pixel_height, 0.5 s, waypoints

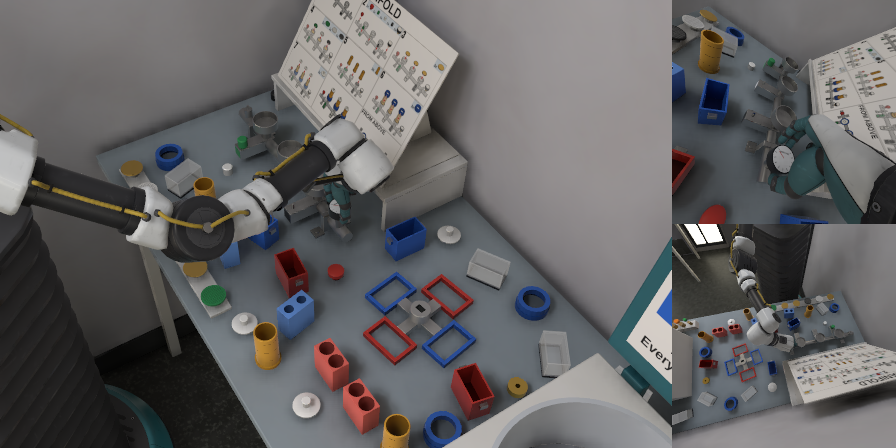R 8 1094 1031, 0 100 0, -30 0 96, 48, tips 15 15 124, 24 78 125, 6 78 125, -10 40 66, -22 39 59. Base. Camera 1186, 0 74 67, 100 0 0

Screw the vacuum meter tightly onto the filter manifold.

R338206092500502500491t500505500i500495500m500495500r500500500l500500500 B500500500
